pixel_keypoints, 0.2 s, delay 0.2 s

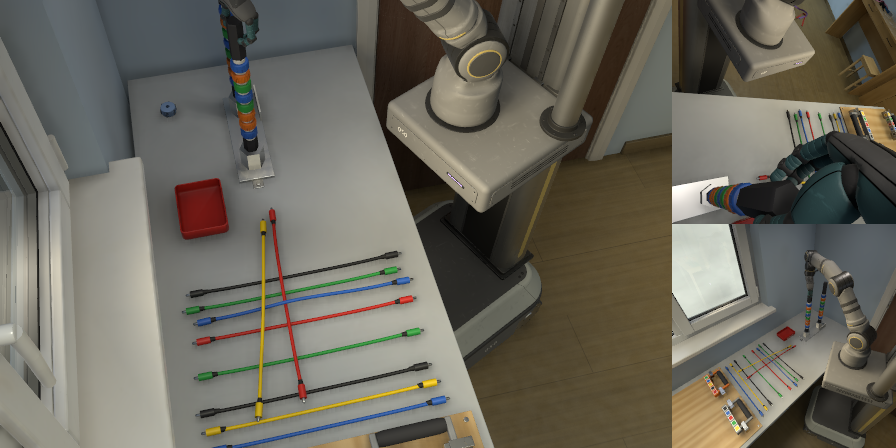R -184 -357 1402, -26 36 90, 73 68 -6, 29, tips 13 18 104, 20 59 105, 5 60 105. Base. Camera 1344, 0 -57 -82

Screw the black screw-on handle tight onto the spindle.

R408152499394201500405219500t501515496i499492498m500493497 B500500500
